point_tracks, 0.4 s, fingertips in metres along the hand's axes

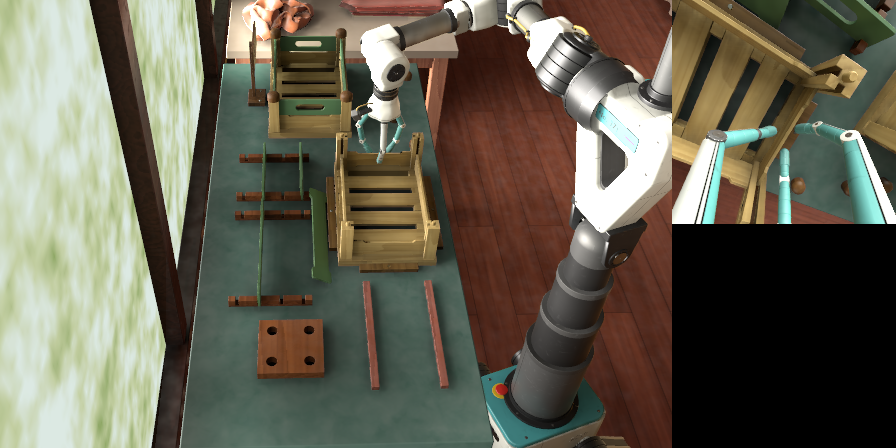R 111 -180 1979, -3 64 77, -2 -77 64, 34, tips 0 -19 199, 22 13 200, -22 13 199. Base. Camera 1328, 2 -71 -71
0: (381.8, 118.4, 1.887)
1: (378.8, 160.6, 1.962)
2: (377.5, 145.7, 1.996)
3 thumb: (0.000, -0.019, 0.199)
4 index: (0.022, 0.013, 0.200)
5 middle: (-0.022, 0.013, 0.199)
base: (0.000, 0.000, 0.000)

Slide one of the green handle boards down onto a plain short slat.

0: (382.1, 116.2, 1.882)
1: (379.0, 157.9, 1.959)
2: (377.8, 144.3, 1.990)
3 thumb: (0.000, -0.020, 0.200)
4 index: (0.018, 0.011, 0.199)
5 middle: (-0.020, 0.012, 0.199)
